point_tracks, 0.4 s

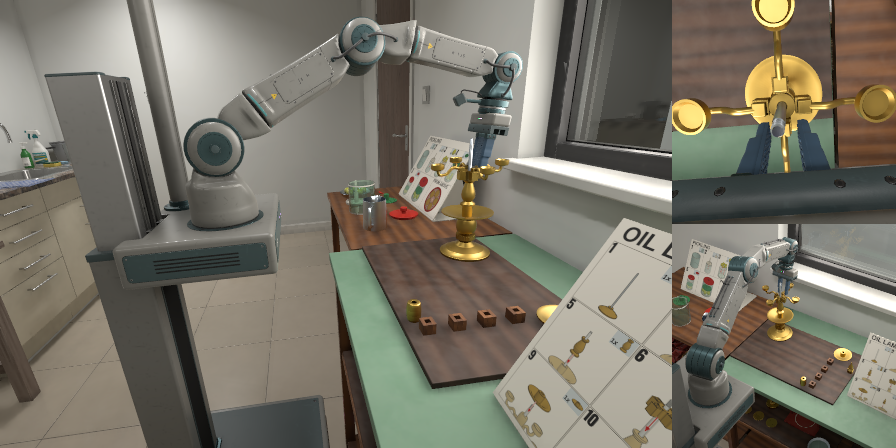R 370 -159 897, -12 95 30, -12 -31 94, 26. Base. Camera 422, -6 -94 -32
0: (490.0, 113.1, 0.861)
1: (483.0, 162.8, 0.875)
2: (473.9, 160.2, 0.919)
base: (0.000, 0.000, 0.000)

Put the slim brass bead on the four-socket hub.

0: (488.1, 79.3, 0.832)
1: (481.0, 131.3, 0.846)
2: (471.7, 130.2, 0.890)
